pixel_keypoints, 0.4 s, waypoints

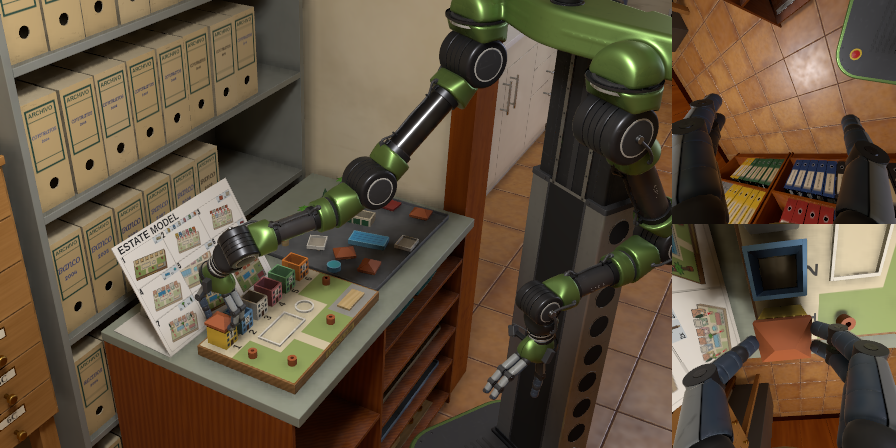R -275 225 1962, 0 86 51, 87 25 -43, 55, tips 0 -36 145, 12 36 147, -12 36 147. L 397 373 1830, -38 88 28, 79 14 60, 126, tips 0 75 145, 12 -74 147, -12 -74 147. Base. Camera 2095, 0 -85 -52

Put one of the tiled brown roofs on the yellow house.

R381581502375636501395649504t500512498i500490499m500489499 L700680500696748500654746500 B500500500
